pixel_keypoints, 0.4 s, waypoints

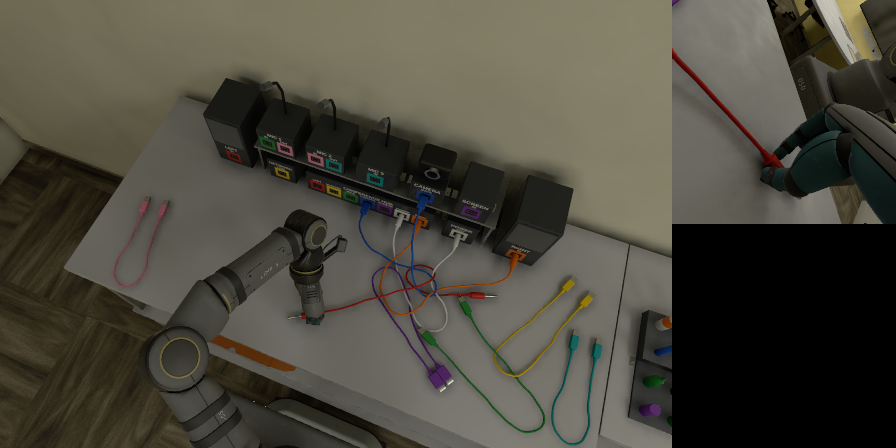R -51 187 1002, -14 44 89, 17 89 -42, 5, tips 14 27 104, 13 52 105, 5 38 53. Base. Camera 1000, -1 -42 -91

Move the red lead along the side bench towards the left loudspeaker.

R481605500474620501476644498t500495500i500505500m500499506
